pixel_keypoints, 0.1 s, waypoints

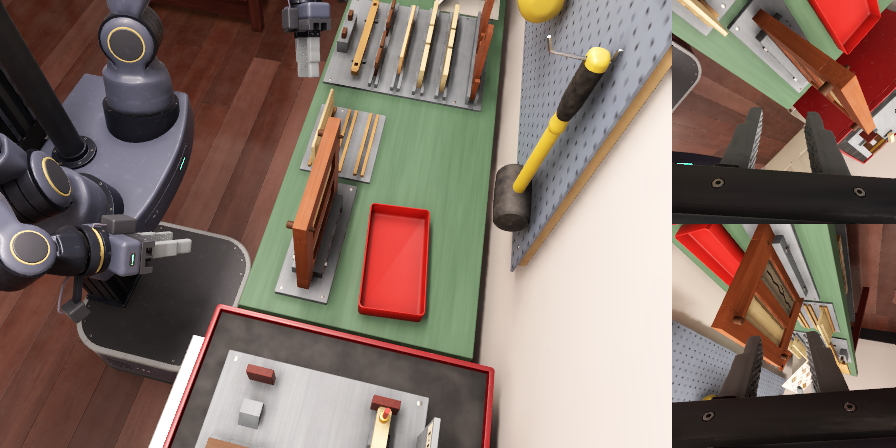R -251 28 799, 58 -5 81, -80 -23 56, 36. L -55 -302 1018, 2 95 31, 50 26 -83, 36. Base. Camera 972, 3 -53 -85

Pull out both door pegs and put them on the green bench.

R299506506373509522346515513 L456194459469296484464286486 B500500500
